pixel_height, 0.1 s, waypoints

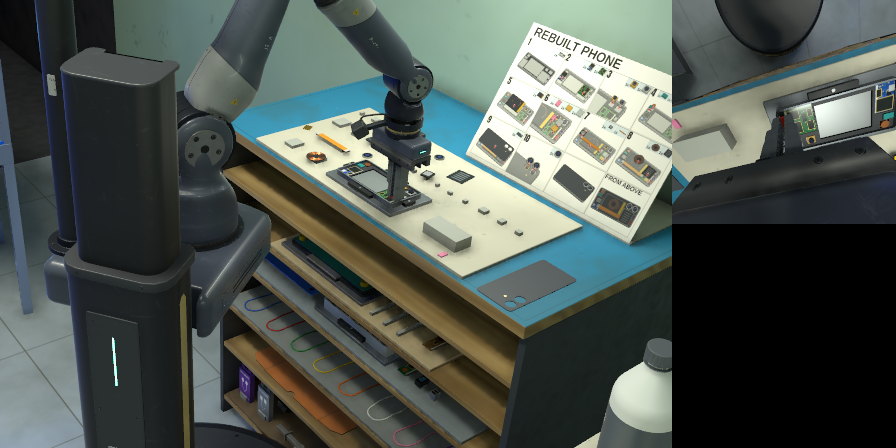R 157 836 1543, 0 100 1, -62 -1 79, 5. Base. Camera 879, 3 51 86, 100 -6 0

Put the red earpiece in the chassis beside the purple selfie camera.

R396191042500500500501 B500500500
